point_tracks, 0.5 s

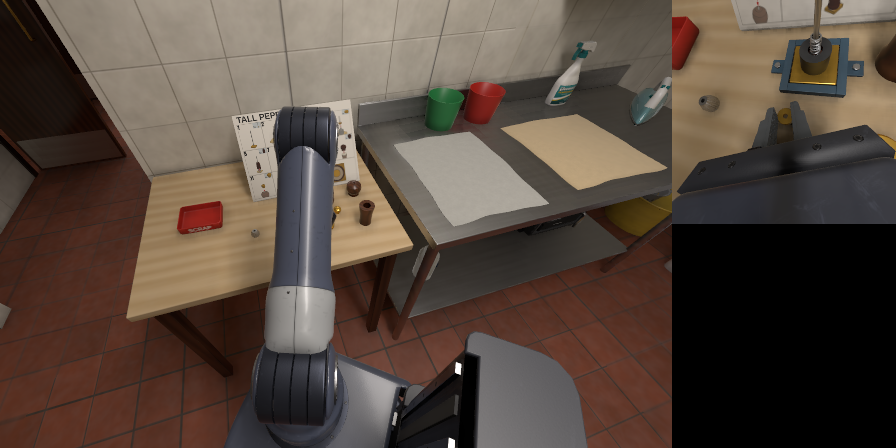R -142 0 969, -45 4 89, 77 -48 42, 21. Camera 745, 0 -66 -75
0: (306.0, 221.2, 0.862)
1: (288.1, 225.8, 0.960)
2: (298.2, 220.1, 0.978)

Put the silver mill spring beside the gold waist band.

0: (305.9, 220.7, 0.860)
1: (285.9, 227.0, 0.955)
2: (300.5, 218.7, 0.980)
